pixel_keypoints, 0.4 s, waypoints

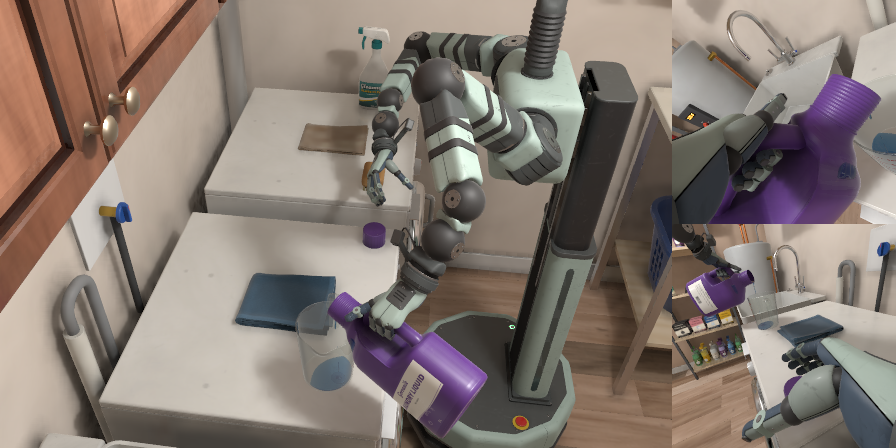R 145 -77 1579, 51 84 -19, -79 38 -48, 79, tips 13 -7 104, 18 84 105, 3 85 105, -11 85 102. L 77 190 1112, -11 74 66, 70 -42 58, 0, tips 57 -80 66, 18 -29 55, 5 -27 50, -10 -26 49. Camera 1068, 0 -77 -64

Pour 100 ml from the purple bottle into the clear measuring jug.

R532391500572441499544461501t500500500i500501501m500500500r500500500 L553585499548655497541664497t496499501i500499496m499495495r500496490
